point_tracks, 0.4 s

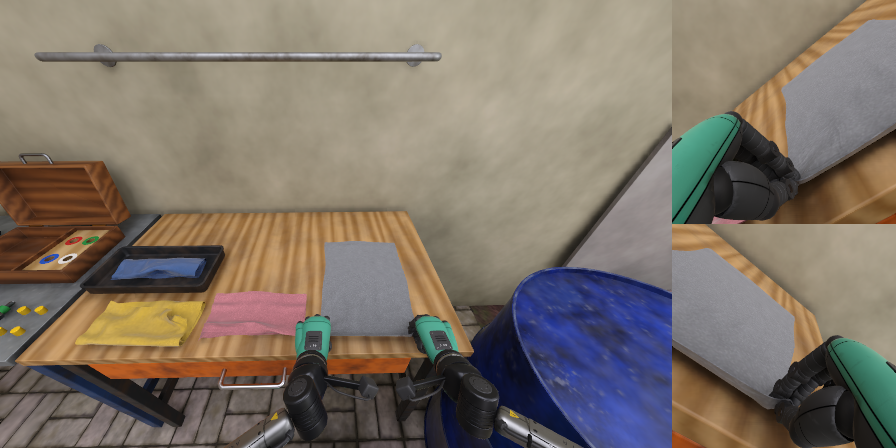R 200 282 568, 0 48 88, -2 -88 48, 0, tips 14 50 120, 22 54 126, 3 55 126, -13 52 122, -28 54 109. L -32 280 563, 0 48 88, 1 88 -48, 0, tips 15 -46 123, 21 -54 127, 4 -47 124, -13 -50 122, -28 -52 110. Base. Head 0 34. Camera 1390, 0 -79 -61
0: (432.0, 331.7, 0.463)
1: (414.6, 338.7, 0.563)
2: (413.1, 329.9, 0.573)
3: (0.014, 0.050, 0.120)
4: (0.022, 0.054, 0.126)
5: (0.003, 0.055, 0.126)
6: (-0.013, 0.052, 0.122)
7: (-0.028, 0.054, 0.109)
10: (319.1, 331.8, 0.458)
11: (322.1, 338.7, 0.558)
12: (322.2, 329.9, 0.568)
13: (0.015, -0.046, 0.123)
14: (0.021, -0.054, 0.127)
15: (0.004, -0.047, 0.124)
16: (-0.013, -0.050, 0.122)
17: (-0.028, -0.052, 0.110)
base: (0.000, 0.000, 0.000)
head: (-0.001, 0.601)

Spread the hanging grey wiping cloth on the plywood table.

0: (433.5, 333.8, 0.456)
1: (416.4, 344.9, 0.552)
2: (413.4, 327.4, 0.571)
3: (0.015, 0.028, 0.124)
4: (0.021, 0.065, 0.125)
5: (0.004, 0.065, 0.125)
6: (-0.013, 0.065, 0.121)
7: (-0.028, 0.066, 0.109)
10: (319.0, 333.9, 0.452)
11: (321.8, 343.8, 0.549)
12: (322.1, 328.5, 0.565)
13: (0.015, -0.029, 0.124)
14: (0.021, -0.061, 0.124)
15: (0.005, -0.063, 0.125)
16: (-0.013, -0.061, 0.122)
17: (-0.028, -0.062, 0.110)
